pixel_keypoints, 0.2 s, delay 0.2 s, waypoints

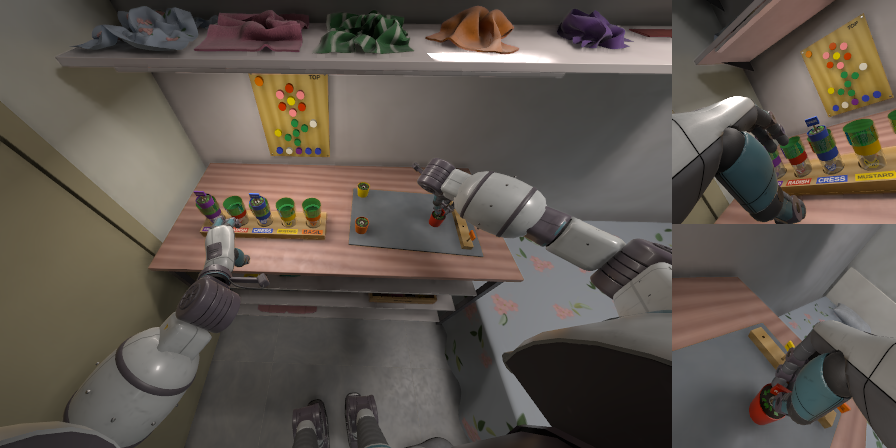R 409 -55 864, 5 59 80, 95 -28 15, 3, tips 22 45 153, 34 69 155, 9 69 154. L -283 54 654, -8 6 99, 37 93 -2, 80, tips 21 -8 153, 33 -107 154, 9 -108 155. Base. Head -8 53. Camera 745, 0 -61 -80

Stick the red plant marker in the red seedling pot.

R617439484601476485610472487t500496500i500507500m500507500 L385527499409551499396500500t500500500i500500500m500500500 B500500500 E504500
